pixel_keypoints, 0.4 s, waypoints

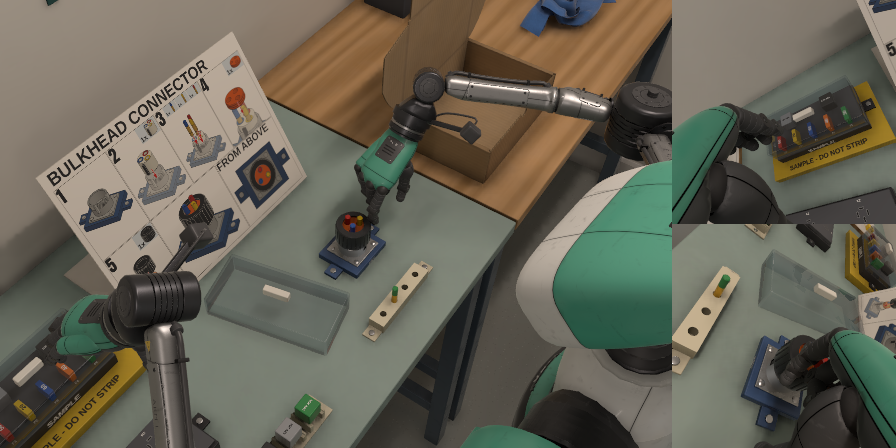R 85 -26 1342, -1 65 76, -67 56 -48, 38, tips 14 8 124, 16 77 125, 7 45 63, -10 42 57, -22 42 51. L -262 156 947, -1 65 76, 92 30 -25, 96, tips 15 12 123, 21 -106 124, 4 -106 125, -13 -107 122, -28 -104 102. Camera 1079, 0 -64 -77

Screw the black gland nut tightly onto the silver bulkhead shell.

R530424483541483485515515483t500501500i500511500r500500500l501500499 L258609499322721500240671500
